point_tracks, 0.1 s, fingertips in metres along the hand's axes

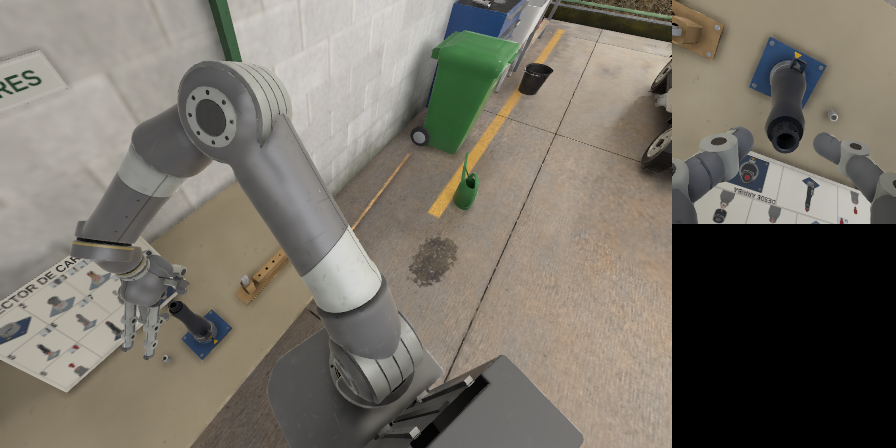R -428 203 733, -2 62 79, -24 76 -60, 51, tips 0 -38 176, 30 125 157, 0 36 178, -30 122 160. Base. Camera 942, 0 -60 -80
0: (147.6, 280.0, 0.639)
1: (178.5, 288.8, 0.755)
2: (162.3, 314.1, 0.712)
3 thumb: (0.000, -0.038, 0.176)
4 index: (0.030, 0.125, 0.157)
5 middle: (0.000, 0.036, 0.178)
6 ring: (-0.030, 0.122, 0.160)
base: (0.000, 0.000, 0.000)

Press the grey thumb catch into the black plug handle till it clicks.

0: (153.7, 269.9, 0.631)
1: (183.0, 280.4, 0.747)
2: (165.6, 305.2, 0.704)
3 thumb: (0.000, -0.039, 0.176)
4 index: (0.030, 0.124, 0.158)
6 ring: (-0.030, 0.125, 0.157)
